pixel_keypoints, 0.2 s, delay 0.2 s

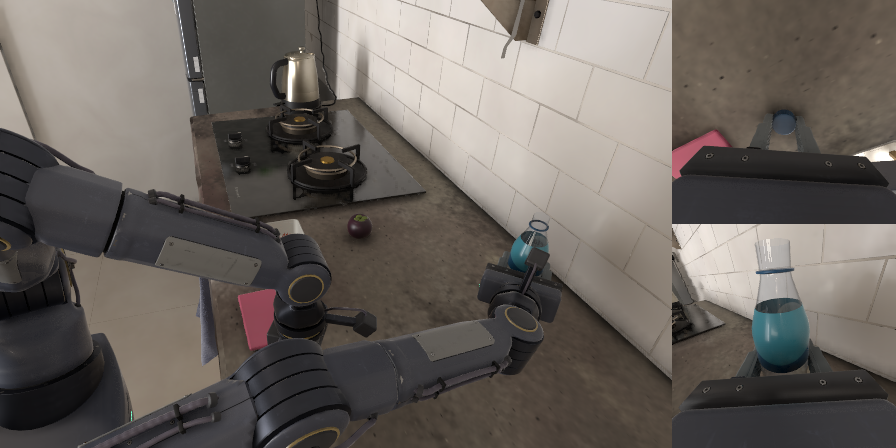R 323 69 767, 45 -36 82, 89 26 -37, 54. L -49 240 671, -1 83 56, -23 54 -81, 31. Camera 586, 2 -83 -55

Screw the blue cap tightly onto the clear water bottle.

R678611502665551501706568503 L464654500465745519469728481
